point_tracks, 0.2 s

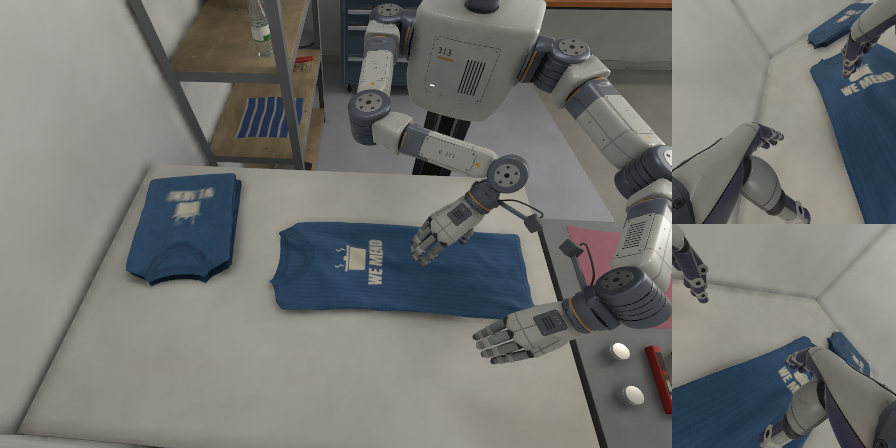R 246 61 770, 0 55 84, -89 39 -25, 96, tips 15 -12 123, 21 106 124, 4 107 125, -13 107 122, -27 101 104. L 340 215 668, -2 48 87, 97 -22 14, 96, tips 15 12 123, 21 -106 124, 4 -106 125, -13 -107 122, -28 -104 102. Base. Camera 1641, -2 -54 -84
0: (457.3, 220.8, 0.669)
1: (461.5, 239.4, 0.784)
2: (420.9, 259.9, 0.755)
3: (0.015, -0.012, 0.123)
4: (0.021, 0.106, 0.124)
5: (0.004, 0.107, 0.125)
6: (-0.013, 0.107, 0.122)
7: (-0.027, 0.101, 0.104)
10: (537.7, 316.2, 0.563)
11: (530.4, 322.9, 0.676)
12: (478.6, 338.4, 0.660)
13: (0.015, 0.012, 0.123)
14: (0.021, -0.106, 0.124)
15: (0.004, -0.106, 0.125)
16: (-0.013, -0.107, 0.122)
17: (-0.028, -0.104, 0.102)
base: (0.000, 0.000, 0.000)

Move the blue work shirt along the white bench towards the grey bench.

0: (457.7, 220.4, 0.670)
1: (461.6, 239.2, 0.785)
2: (421.1, 259.6, 0.755)
4: (0.022, 0.106, 0.124)
5: (0.004, 0.106, 0.125)
7: (-0.028, 0.104, 0.102)
10: (537.8, 315.7, 0.563)
11: (530.5, 322.7, 0.676)
12: (478.8, 338.2, 0.660)
13: (0.016, 0.012, 0.123)
base: (-0.017, 0.044, -0.121)
